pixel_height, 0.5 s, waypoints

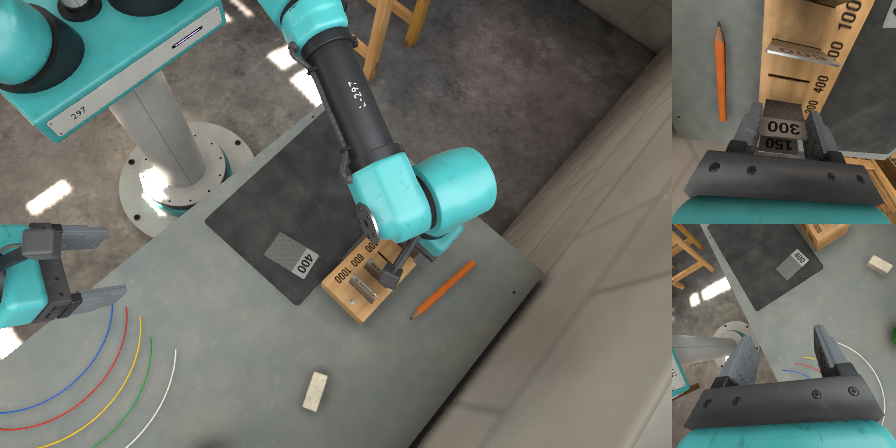R -253 486 118, 60 74 30, 44 1 -90, 68. L 160 597 198, -1 100 -1, -72 0 69, 50. Camera 680, 6 94 35, 100 -7 0

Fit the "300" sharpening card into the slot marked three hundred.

R099266194 L408240079500500500490
